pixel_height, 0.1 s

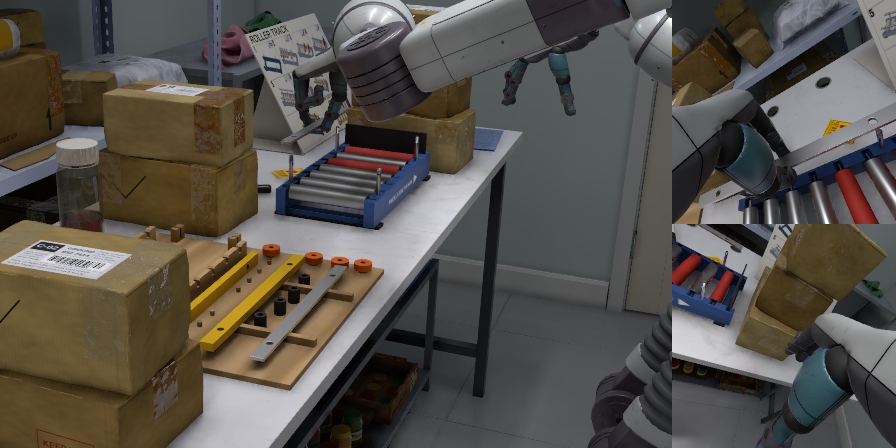R 447 451 2033, 0 100 0, -80 0 60, 119, tips 21 -14 152, 30 130 154, 6 130 155. L -23 468 1879, -2 100 0, 97 2 -26, 5, tips 22 -41 153, 24 -76 155, 9 -56 78. Base. Camera 617, 1 34 94, 100 -3 0

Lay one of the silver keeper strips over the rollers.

R538101167500500500500t500500500i500500500m500500500 L315128132501500501495t500491497i501509497m500500500 B500500500
